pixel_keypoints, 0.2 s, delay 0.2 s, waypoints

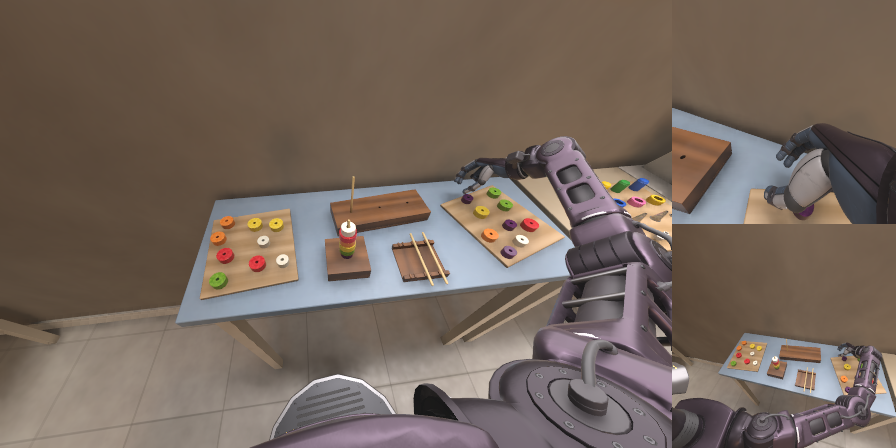R 361 -111 636, -49 60 63, -6 -75 66, 32, tips 13 17 104, 20 62 105, 5 62 105, -8 34 55, -18 33 50. Base. Camera 1352, 0 -65 -76

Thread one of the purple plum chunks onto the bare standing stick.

R674401540639457551633442540t500500500i500500500m500500500l500500500 B500500500
